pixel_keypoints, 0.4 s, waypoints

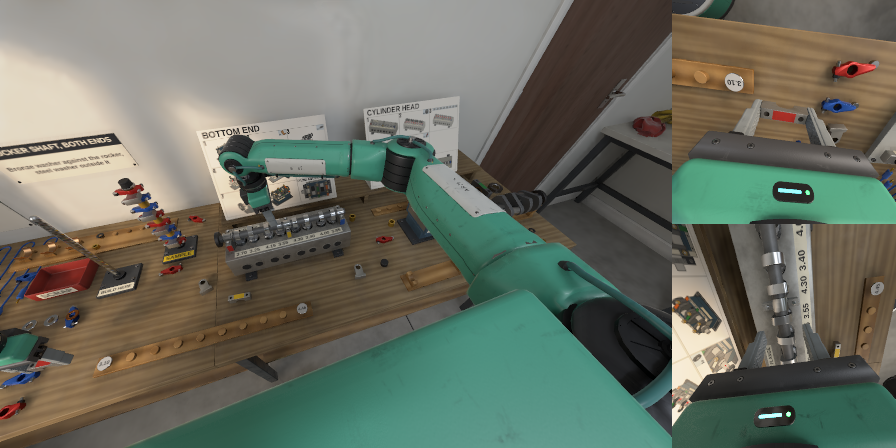R -193 -27 670, 12 61 78, 32 72 -62, 54. L -670 323 520, 0 65 76, -97 18 -15, 63. Base. Camera 1479, 0 -66 -76

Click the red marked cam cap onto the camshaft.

R450439460451475464470496472 L223607569251651541286622573 B500500500
